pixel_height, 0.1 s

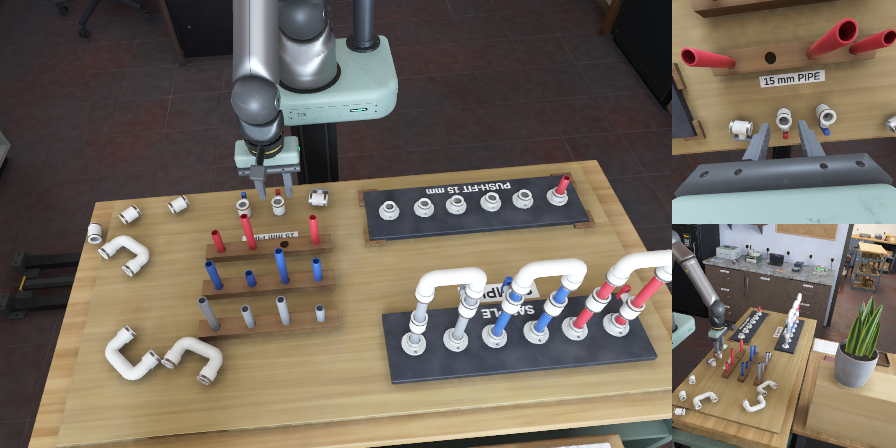R -144 725 630, 0 100 0, -100 0 -7, 40. Base. Camera 803, -3 80 60, 100 4 0

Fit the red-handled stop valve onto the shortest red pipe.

R275192074 B500500500
